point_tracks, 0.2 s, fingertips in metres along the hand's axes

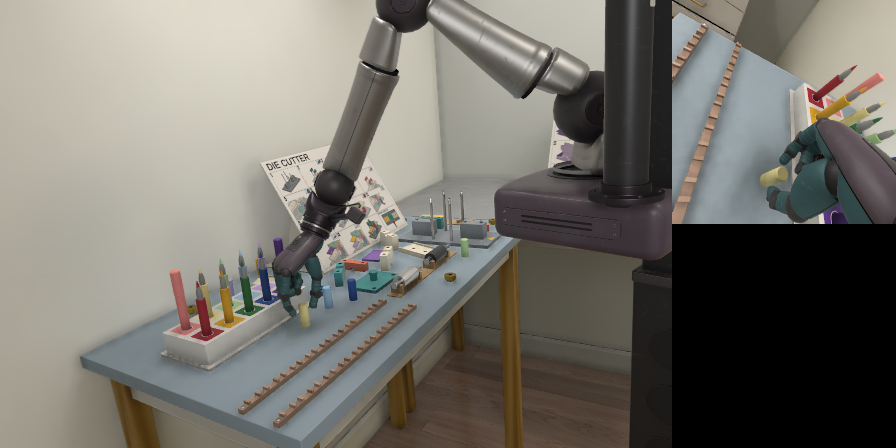R -63 155 967, 12 96 25, -82 23 -52, 17, tips 15 24 124, 15 69 125, 6 43 74, -10 41 66, -21 39 60. Base. Camera 420, -11 -96 -25
0: (292.9, 244.4, 0.938)
1: (309.8, 301.7, 0.977)
2: (293.1, 307.9, 0.958)
3 thumb: (0.015, 0.024, 0.124)
4 index: (0.015, 0.069, 0.125)
5 middle: (0.006, 0.043, 0.074)
6 ring: (-0.010, 0.041, 0.066)
7 little: (-0.021, 0.039, 0.060)
base: (0.000, 0.000, 0.000)

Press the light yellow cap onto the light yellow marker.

0: (293.0, 244.8, 0.938)
1: (309.6, 302.2, 0.977)
2: (293.5, 308.1, 0.959)
3 thumb: (0.015, 0.026, 0.124)
4 index: (0.015, 0.068, 0.125)
6 ring: (-0.010, 0.041, 0.065)
7 little: (-0.022, 0.039, 0.060)
